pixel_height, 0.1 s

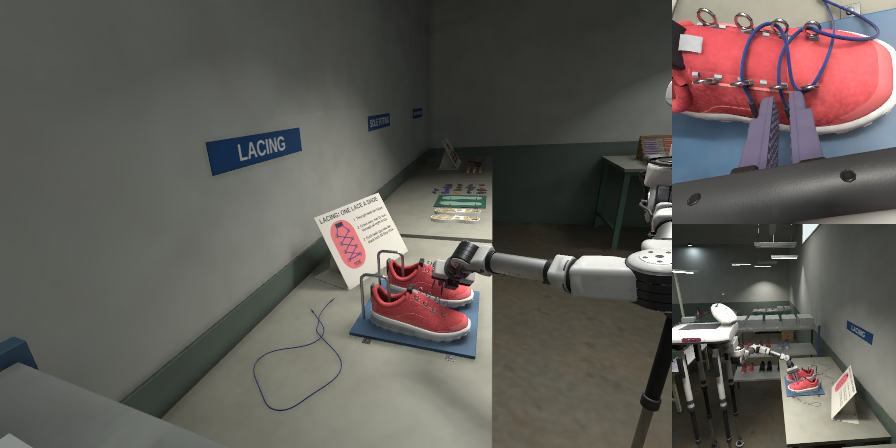R 296 540 953, -3 71 71, 96 23 -18, 11. Base. Camera 639, -3 32 95, 100 9 0

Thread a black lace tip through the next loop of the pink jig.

R442284089504503495500
